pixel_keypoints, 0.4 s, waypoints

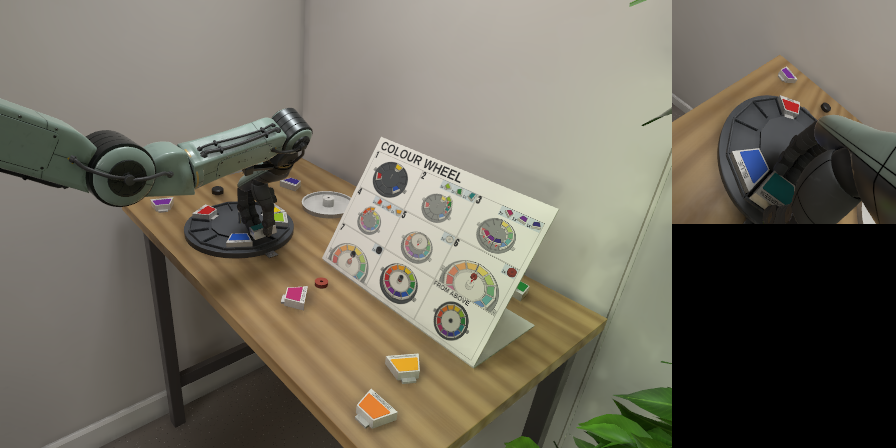R -174 2 1157, 4 92 38, -64 -27 72, 37, tips 20 26 149, 30 80 150, 8 83 151, -14 52 67. Base. Camera 615, 5 -88 -47

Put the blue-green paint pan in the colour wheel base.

R418434507428512513419504503t501517497i499492498m500488495r500500500
